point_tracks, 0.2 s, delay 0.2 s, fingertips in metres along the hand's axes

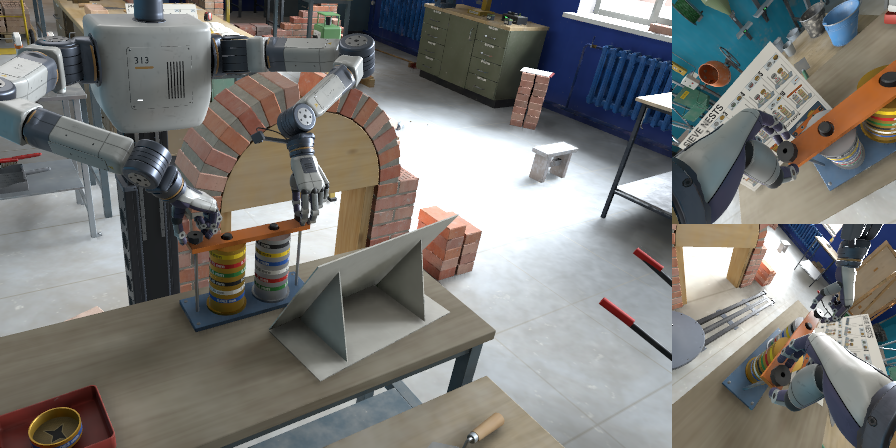R -304 24 1207, -10 87 49, 72 -28 64, 40, tips 15 19 125, 24 75 125, 6 74 126, -10 40 66, -21 39 60. L -82 -23 1335, -10 87 49, -44 -48 76, 40, tips 15 -19 124, 23 -74 125, 6 -74 125, -10 -41 66, -22 -39 59. Base. Camera 856, 10 -87 -49
0: (192.5, 183.7, 1.148)
1: (181.4, 238.1, 1.187)
2: (206.0, 230.0, 1.226)
3 thumb: (0.015, 0.019, 0.125)
4 index: (0.024, 0.075, 0.125)
5 middle: (0.006, 0.074, 0.126)
6 ring: (-0.010, 0.040, 0.066)
7 little: (-0.021, 0.039, 0.060)
10: (304.4, 167.5, 1.277)
11: (295.7, 207.7, 1.358)
12: (305.5, 219.4, 1.313)
13 thumb: (0.015, -0.019, 0.124)
14 index: (0.023, -0.074, 0.125)
15 middle: (0.006, -0.074, 0.125)
16 ring: (-0.010, -0.041, 0.066)
17 little: (-0.022, -0.039, 0.059)
base: (0.000, 0.000, 0.000)

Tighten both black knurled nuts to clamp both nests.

0: (192.7, 183.7, 1.148)
1: (193.8, 241.3, 1.181)
2: (194.6, 226.9, 1.232)
5 middle: (0.006, 0.075, 0.126)
7 little: (-0.021, 0.039, 0.059)
10: (304.6, 167.6, 1.276)
11: (288.6, 211.8, 1.336)
12: (313.2, 215.6, 1.333)
